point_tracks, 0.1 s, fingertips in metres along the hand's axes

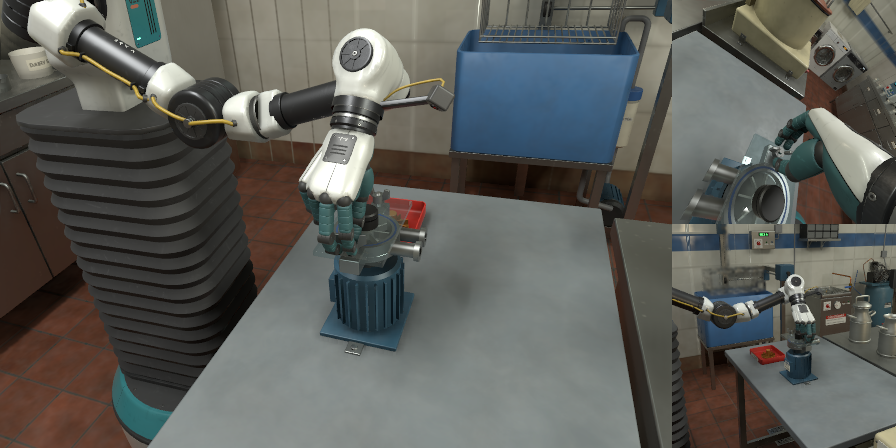R 18 21 644, 6 85 53, -45 50 -74, 18, tips 13 29 125, 24 60 125, 6 62 125, -10 43 56, -22 42 51. Base. Camera 552, -6 -84 -53
0: (343.8, 154.0, 0.581)
1: (354.8, 231.7, 0.658)
2: (342.2, 246.8, 0.631)
3 thumb: (0.013, 0.029, 0.125)
4 index: (0.024, 0.060, 0.125)
5 middle: (0.006, 0.062, 0.125)
6 ring: (-0.010, 0.043, 0.056)
7 little: (-0.022, 0.042, 0.051)
base: (0.000, 0.000, 0.000)

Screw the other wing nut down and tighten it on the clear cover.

0: (344.1, 154.0, 0.581)
1: (358.4, 227.4, 0.667)
2: (338.4, 251.5, 0.622)
3 thumb: (0.014, 0.019, 0.124)
4 index: (0.023, 0.073, 0.125)
5 middle: (0.006, 0.073, 0.125)
6 ring: (-0.010, 0.041, 0.062)
7 little: (-0.022, 0.041, 0.054)
